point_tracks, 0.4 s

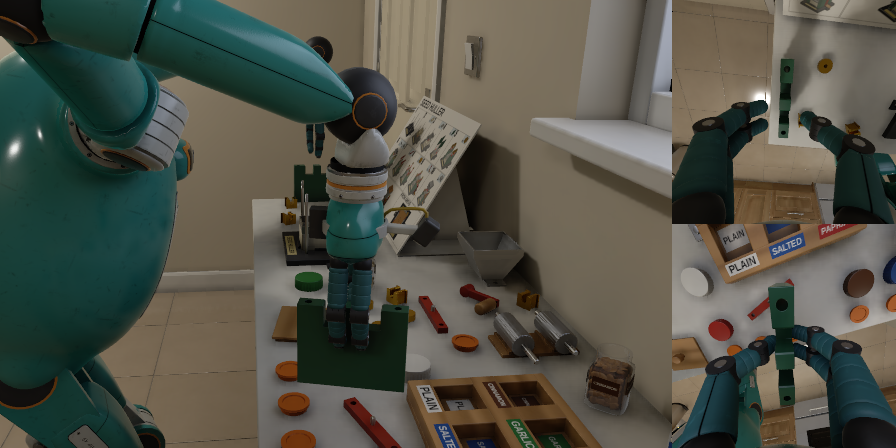R 17 111 681, -2 95 31, -14 31 -94, 9, tips 0 -13 144, 12 13 146, -12 13 146. L -48 -187 1605, -2 95 32, 18 32 -93, 35, tips 0 27 146, 12 -26 147, -12 -26 147. Base. Camera 1284, 2 -95 -32
0: (354.5, 220.5, 0.643)
1: (352.8, 322.2, 0.694)
2: (349.4, 335.0, 0.667)
3: (0.000, -0.013, 0.144)
4: (0.012, 0.013, 0.146)
5: (-0.012, 0.013, 0.146)
10: (316.4, 99.4, 1.567)
11: (317.4, 150.3, 1.580)
12: (314.1, 145.7, 1.631)
13: (0.000, 0.027, 0.146)
14: (0.012, -0.026, 0.147)
15: (-0.012, -0.026, 0.147)
base: (0.000, 0.000, 0.000)

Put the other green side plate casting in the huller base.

0: (348.1, 173.4, 0.753)
1: (346.2, 265.5, 0.800)
2: (345.1, 271.7, 0.781)
3: (0.000, 0.016, 0.127)
4: (0.012, -0.010, 0.134)
5: (-0.012, -0.010, 0.134)
10: (316.3, 99.6, 1.567)
11: (317.3, 150.5, 1.580)
12: (314.0, 145.8, 1.632)
14: (0.012, -0.025, 0.147)
